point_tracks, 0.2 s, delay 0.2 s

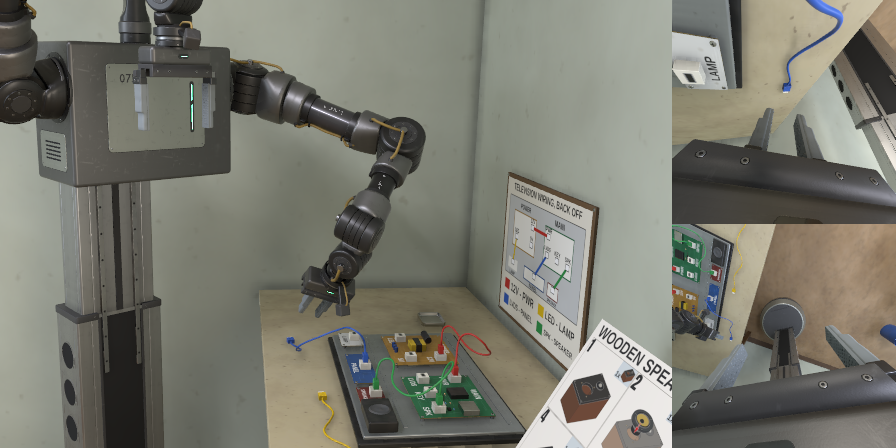R -265 -170 1221, -2 98 21, -73 13 -67, 110. L -57 194 1672, -42 61 67, -91 -29 -30, 30. Base. Camera 640, 2 -98 -21
0: (174.3, 46.7, 1.196)
1: (208.9, 119.7, 1.265)
2: (140.3, 122.3, 1.178)
10: (331.9, 278.9, 1.591)
11: (299.8, 305.4, 1.665)
12: (319.8, 311.1, 1.680)
base: (0.000, 0.000, 0.000)

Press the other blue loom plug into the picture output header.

0: (174.1, 46.6, 1.196)
1: (208.8, 119.6, 1.265)
2: (140.1, 122.2, 1.178)
10: (309.2, 286.0, 1.617)
11: (283.4, 312.3, 1.698)
12: (303.1, 309.8, 1.719)
